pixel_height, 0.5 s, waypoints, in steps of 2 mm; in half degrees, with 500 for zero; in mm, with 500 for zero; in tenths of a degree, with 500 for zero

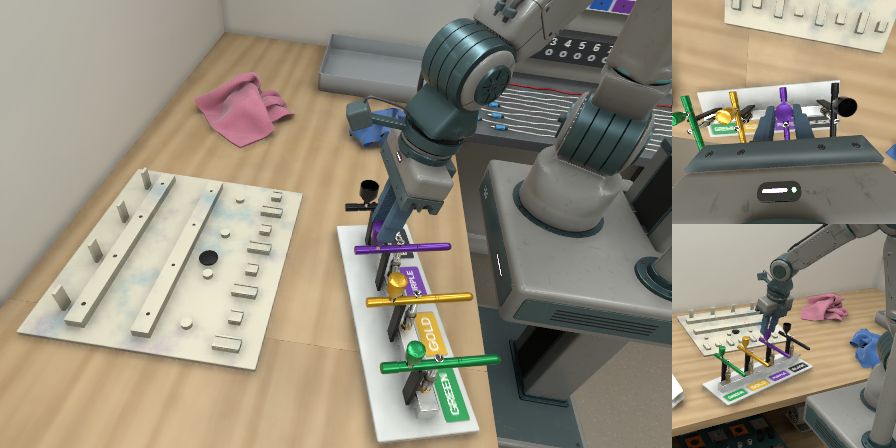R 101 393 406, -21 98 -3, -14 0 99, 25. Base. Camera 1341, 7 70 71, 100 -9 0

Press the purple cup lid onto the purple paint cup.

R384223475501500499475 B500500500
